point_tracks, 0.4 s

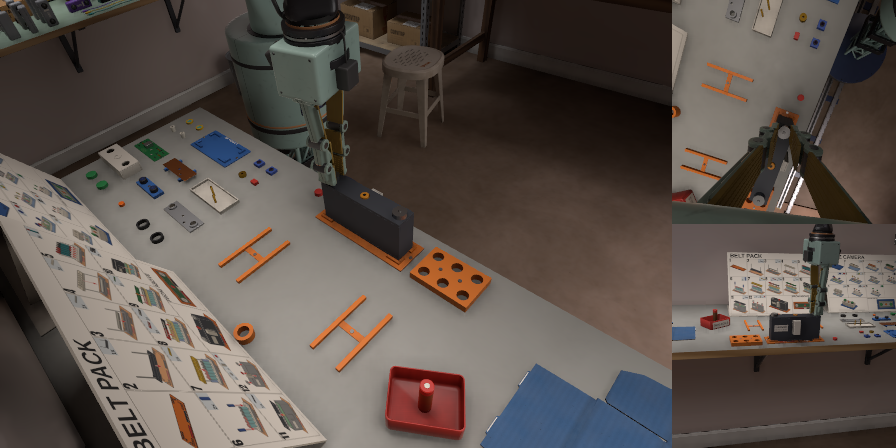R -8 -103 789, 10 70 71, 53 -64 56, 22. Base. Camera 606, -9 -70 -71
0: (323.2, 107.5, 0.704)
1: (324.5, 172.8, 0.777)
2: (337.0, 159.8, 0.800)
base: (0.000, 0.000, 0.000)

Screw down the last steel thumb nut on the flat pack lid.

0: (323.2, 107.5, 0.704)
1: (319.0, 172.3, 0.779)
2: (342.4, 160.2, 0.798)
